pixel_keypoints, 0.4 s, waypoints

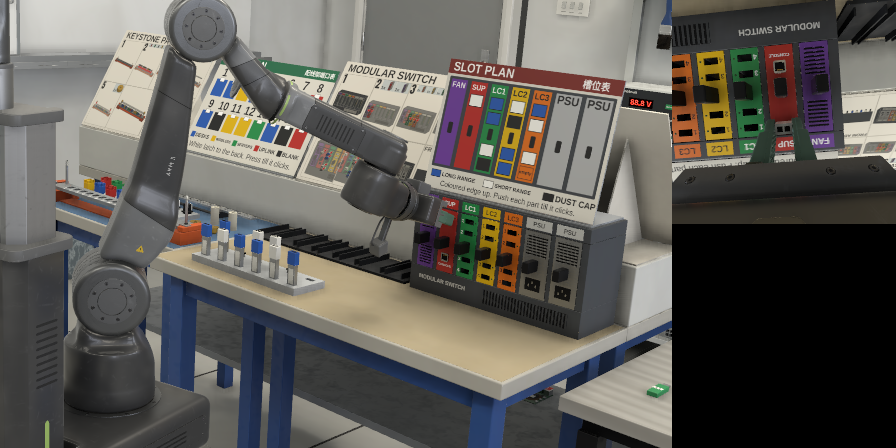R 190 -12 1842, 61 20 77, -74 -21 64, 18. Base. Camera 574, 7 -97 -24

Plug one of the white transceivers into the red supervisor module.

R571466506612489508603486502 B500500500
